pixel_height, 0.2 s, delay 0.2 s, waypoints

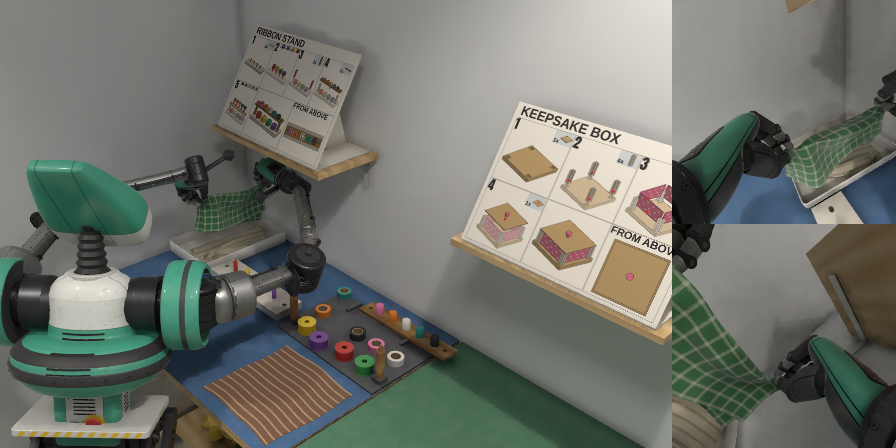R -216 933 2015, -26 71 65, -51 -67 53, 0, tips 16 42 123, 21 53 126, 4 52 124, -13 47 122, -28 49 110. L -366 925 1881, 16 92 35, 59 19 -79, 0, tips 15 -45 122, 23 -58 126, 3 -55 125, -13 -50 122, -28 -52 109. Base. Camera 1165, 0 47 88, 100 -1 0

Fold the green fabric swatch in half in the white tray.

R260181232500500500500t501513495i499489496m500497499r500500500l500500500 L202197241500500501500t504476487i496518492m501509496r500499500l500499500 B533505500
